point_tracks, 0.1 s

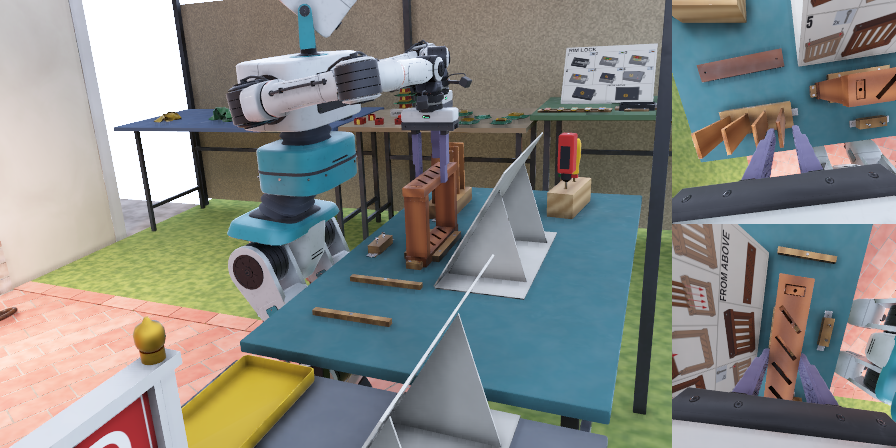R 235 -117 1557, 8 95 32, -89 -7 45, 52. L 292 -203 1789, 8 95 31, -45 31 -84, 32. Base. Camera 577, -8 -95 -31
0: (428.9, 127.1, 1.519)
1: (444.5, 176.1, 1.541)
2: (416.7, 174.9, 1.573)
10: (436.9, 108.7, 1.752)
11: (435.2, 153.2, 1.767)
12: (440.8, 149.3, 1.810)
base: (0.000, 0.000, 0.000)

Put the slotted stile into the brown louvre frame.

0: (428.9, 127.5, 1.520)
1: (447.3, 176.6, 1.539)
2: (414.0, 175.2, 1.577)
10: (437.0, 108.6, 1.752)
11: (437.0, 151.9, 1.780)
12: (439.2, 150.4, 1.797)
